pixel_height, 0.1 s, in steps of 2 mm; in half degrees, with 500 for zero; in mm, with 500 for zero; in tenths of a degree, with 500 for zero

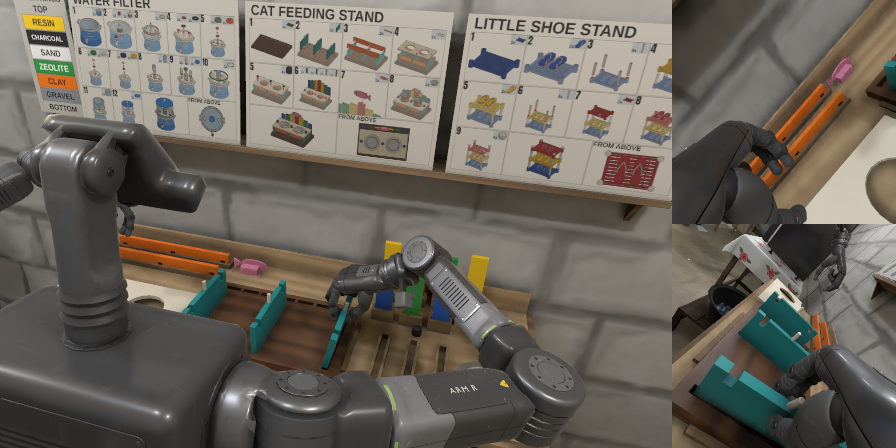R 34 622 781, -23 96 14, -94 -26 24, 7, tips 15 34 124, 24 56 125, 6 57 125, -10 42 56, -22 41 51. L -485 552 957, 0 100 0, -54 1 -84, 40, tips 15 -19 124, 24 -75 125, 6 -74 125, -10 -41 66, -22 -39 59. Base. Camera 1510, 2 47 88, 100 -3 0

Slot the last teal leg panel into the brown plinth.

R343314443500500500493t501514495i499493498m500493497r500500500l501499500 L113234479t500500500i500500500m500500500r500500500l500500500 B500500500
